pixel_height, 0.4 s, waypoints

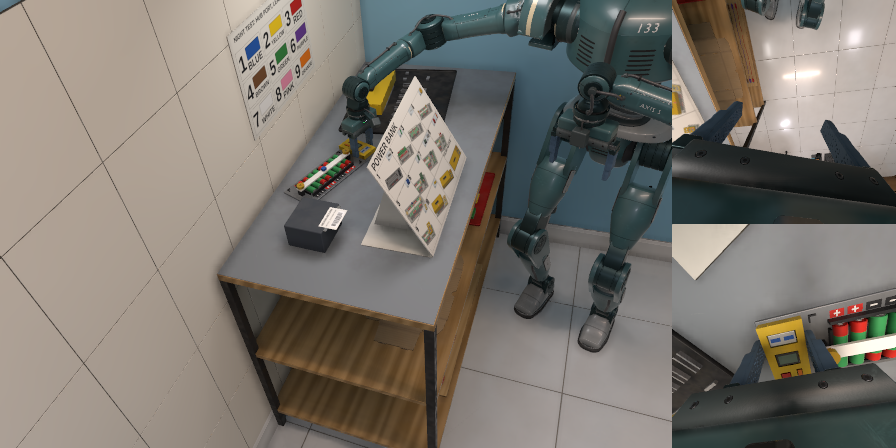R -46 1016 1430, 0 100 1, -68 1 -73, 55. L 446 822 1005, 0 100 0, 75 0 -66, 110. Base. Camera 1044, -9 68 73, 99 13 0

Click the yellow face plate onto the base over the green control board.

R362147027500500500494 L578164223
